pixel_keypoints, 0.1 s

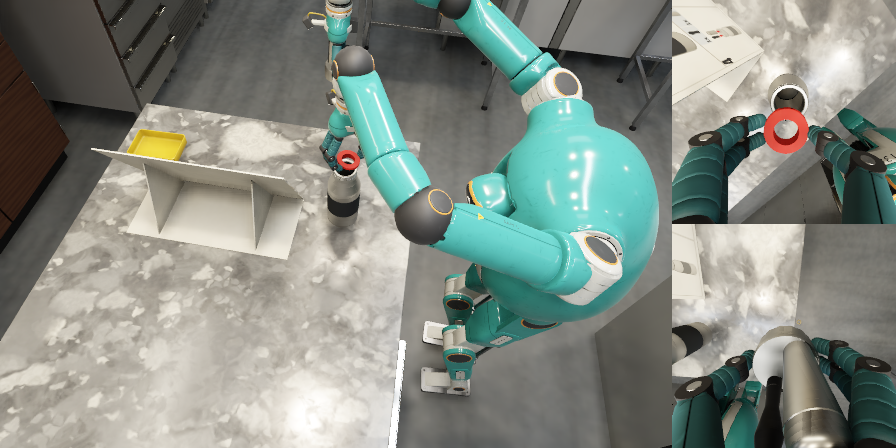R 1 -400 1168, -4 57 82, 5 -82 57, 59, tips 0 -37 145, 12 37 146, -12 40 146. L 25 -144 1004, -2 57 82, 88 -38 29, 44, tips 0 34 146, 12 -27 147, -12 -27 147. Base. Camera 1912, 2 -57 -82

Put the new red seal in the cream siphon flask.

R501199500498276504500253496t500536487i500471493m500472494 L513328512521384510499397512t500498500i500502500m500502499 B500500500
